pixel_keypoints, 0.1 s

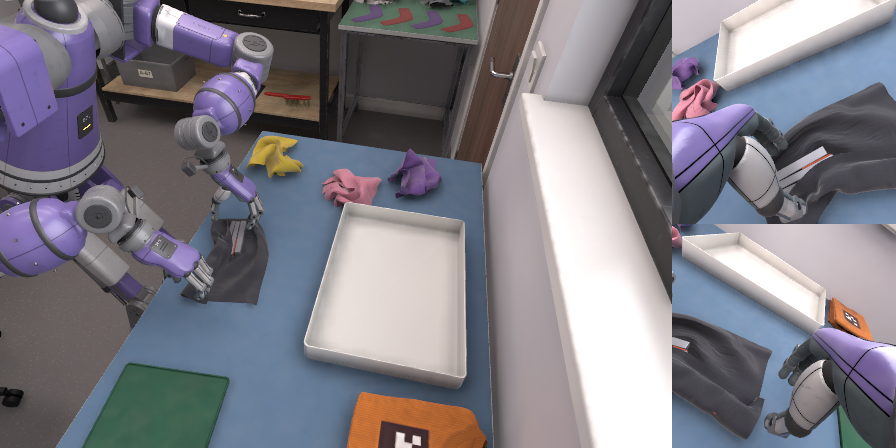R -293 115 857, -1 67 74, 97 19 -15, 45, tips 15 17 124, 21 77 125, 4 77 125, -12 78 122. L -242 -10 1003, -30 75 59, -95 -20 -23, 64, tips 15 -7 125, 21 -87 126, 4 -87 125, -13 -88 122. Base. Camera 762, 3 -72 -69

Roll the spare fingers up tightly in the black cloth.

R339527500339578500370590499t500500500i500500500m500500500r500499500 L404435506377491505416503507t500501500i500499500m500499500r500499500 B500500500
